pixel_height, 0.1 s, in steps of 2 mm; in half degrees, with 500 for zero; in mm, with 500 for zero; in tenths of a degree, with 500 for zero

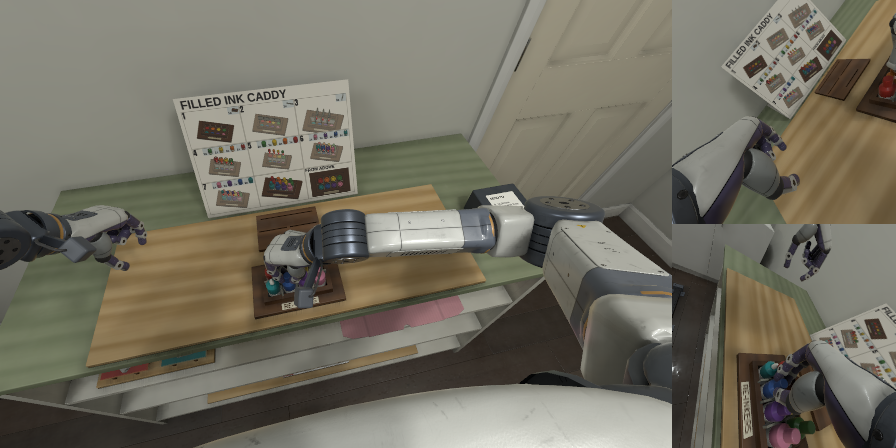R -100 560 289, -6 100 3, -92 -6 39, 7, tips 14 35 124, 24 56 125, 5 58 125, -10 43 56, -22 41 51. L -384 484 302, 0 100 0, -21 0 -98, 25, tips 15 -19 125, 15 -74 125, 6 -43 74, -10 -40 66, -22 -39 59. Base. Camera 1449, 0 80 60, 100 0 0

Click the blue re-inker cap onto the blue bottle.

R287276444500500500506t500497500i500504500m500504500r500499500l501499500 L131250482500500500499t500500500i500500500m500500500r500500500l500500500
